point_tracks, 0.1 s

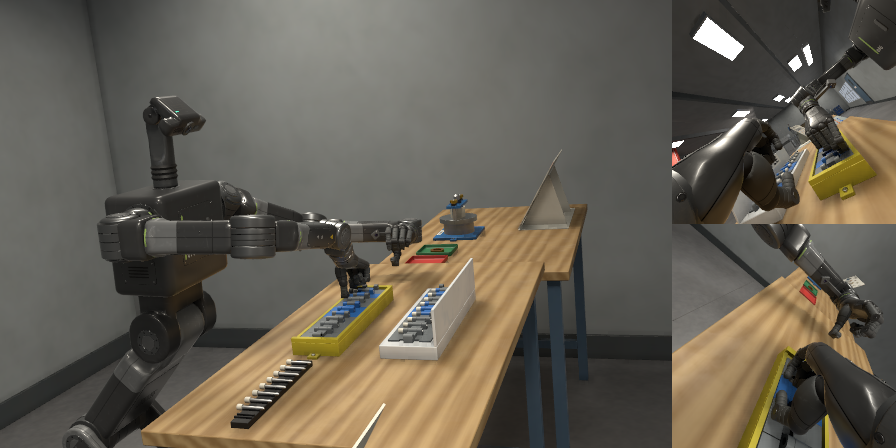R 38 191 1998, 12 97 21, 35 -24 91, 9, tips 17 29 107, 18 64 108, 7 44 73, -10 41 63, -22 40 58. L 152 90 2080, -17 72 -67, 24 69 68, 22, tips 17 -22 107, 17 -73 108, 7 -44 74, -10 -40 66, -21 -39 59. Base. Camera 580, -11 -98 -18
0: (344.1, 251.6, 1.972)
1: (347.6, 297.3, 1.984)
2: (351.3, 293.7, 2.011)
3: (0.017, 0.029, 0.107)
4: (0.018, 0.064, 0.108)
5: (0.007, 0.044, 0.073)
6: (-0.010, 0.041, 0.063)
7: (-0.022, 0.040, 0.058)
10: (395.3, 224.2, 2.160)
11: (391.8, 260.9, 2.094)
12: (388.8, 250.9, 2.066)
13: (0.017, -0.022, 0.107)
14: (0.017, -0.073, 0.108)
15: (0.007, -0.044, 0.074)
16: (-0.010, -0.040, 0.066)
17: (-0.021, -0.039, 0.059)
base: (0.000, 0.000, 0.000)

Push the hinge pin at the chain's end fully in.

0: (345.7, 251.6, 1.971)
1: (349.1, 297.4, 1.983)
2: (352.8, 293.7, 2.009)
5: (0.006, 0.044, 0.074)
6: (-0.010, 0.041, 0.065)
7: (-0.022, 0.039, 0.059)
10: (395.3, 224.1, 2.161)
11: (391.8, 260.9, 2.095)
12: (388.9, 250.9, 2.066)
15: (0.007, -0.043, 0.073)
16: (-0.010, -0.040, 0.065)
17: (-0.021, -0.040, 0.059)
